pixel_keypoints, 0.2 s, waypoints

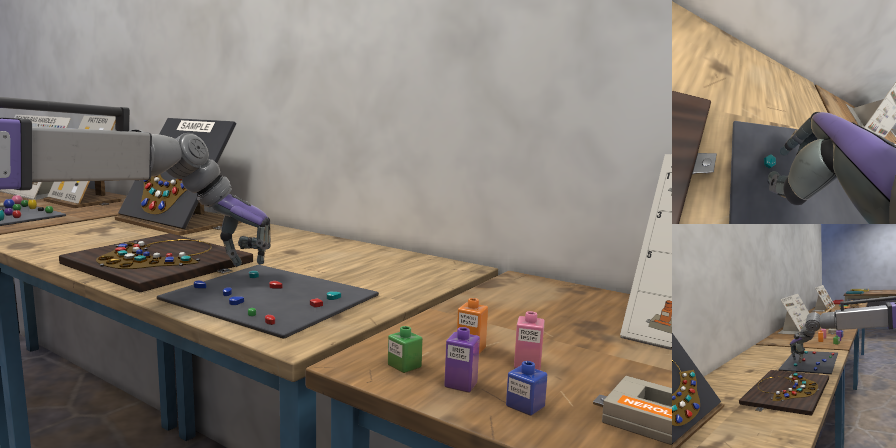R -166 66 1208, 0 98 20, 96 -6 27, 12, tips 15 26 122, 15 69 123, 6 36 87, -9 32 78, -18 32 70. Base. Camera 363, 0 -98 -21

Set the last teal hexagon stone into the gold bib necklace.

R412460501t499500500i499499500m500500499r500500500l500500500 B500500500
